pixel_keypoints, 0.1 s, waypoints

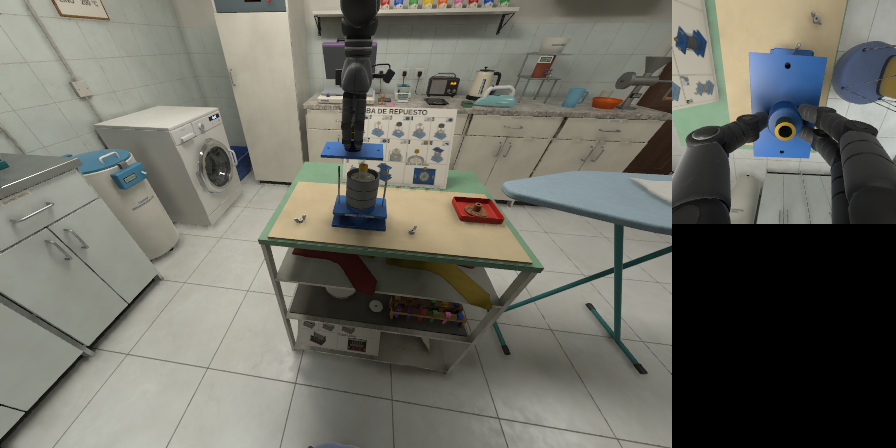R 48 -234 607, 0 78 63, -14 62 -77, 36, tips 0 -30 176, 15 27 178, -15 28 178. Base. Camera 465, 0 -78 -63

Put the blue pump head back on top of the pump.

R526294484524368477523376494t500525491i500482494m500479493 B500500500
